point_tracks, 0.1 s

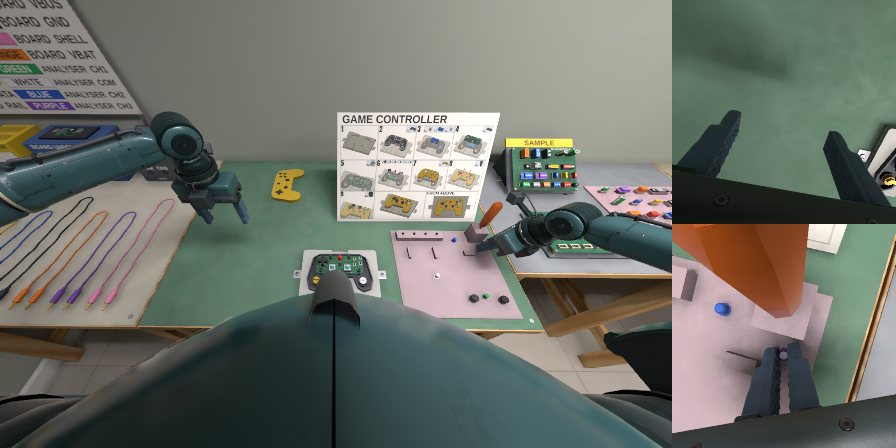R 404 60 612, -17 31 93, 89 -36 28, 9. L -259 -14 530, 0 62 78, 100 0 0, 75. Base. Head 0 52. Camera 535, 0 -62 -78
0: (525.6, 233.0, 0.500)
1: (479.3, 247.0, 0.607)
2: (486.8, 243.0, 0.616)
10: (201.9, 177.4, 0.436)
11: (245.7, 217.0, 0.530)
12: (205.6, 216.9, 0.531)
base: (0.000, 0.000, 0.000)
head: (-0.006, 0.900)

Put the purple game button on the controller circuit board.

0: (527.8, 230.6, 0.492)
1: (480.7, 245.2, 0.601)
2: (488.1, 241.2, 0.609)
10: (201.9, 177.4, 0.436)
11: (245.7, 217.0, 0.530)
12: (205.5, 216.9, 0.530)
